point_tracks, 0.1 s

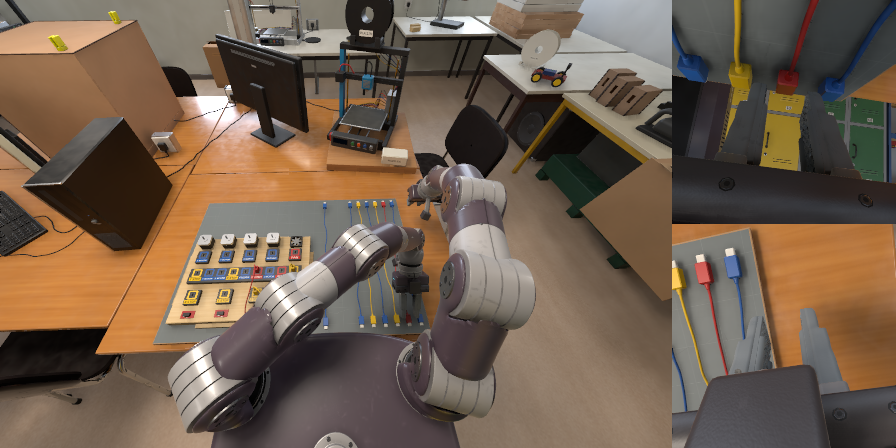R 297 -85 894, -1 20 98, 100 -2 2, 27. L 220 265 705, 3 99 13, 100 -3 1, 29. Base. Camera 763, 0 -62 -79
0: (425.4, 190.2, 0.776)
1: (407.1, 200.9, 0.894)
2: (419.2, 200.6, 0.894)
10: (409.2, 272.9, 0.689)
11: (416.6, 311.2, 0.705)
12: (400.4, 311.7, 0.705)
base: (0.000, 0.000, 0.000)

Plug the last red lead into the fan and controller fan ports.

0: (425.4, 190.2, 0.776)
1: (407.1, 200.9, 0.893)
2: (419.3, 200.6, 0.894)
10: (407.2, 272.9, 0.706)
11: (415.8, 311.7, 0.713)
12: (399.7, 312.2, 0.712)
